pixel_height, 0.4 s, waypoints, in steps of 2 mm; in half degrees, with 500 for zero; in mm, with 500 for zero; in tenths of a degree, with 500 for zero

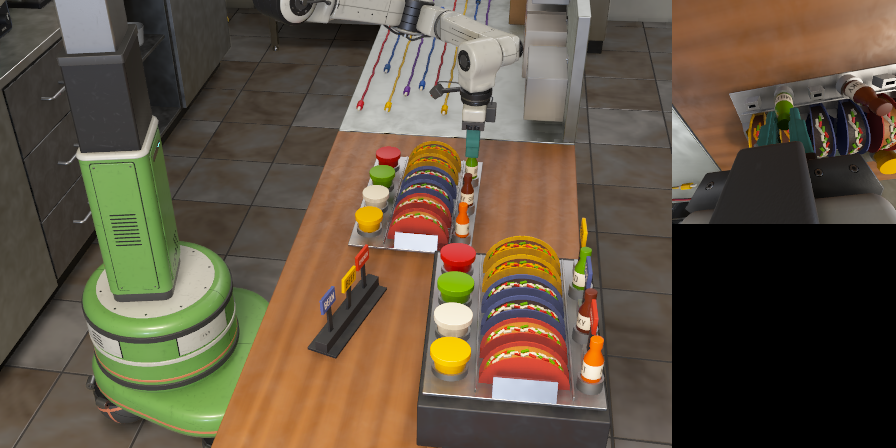R 266 995 1711, 0 100 0, -20 0 -98, 17. Base. Camera 1917, -2 57 82, 100 4 0

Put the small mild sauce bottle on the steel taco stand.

R472148461500500500515 B500500500
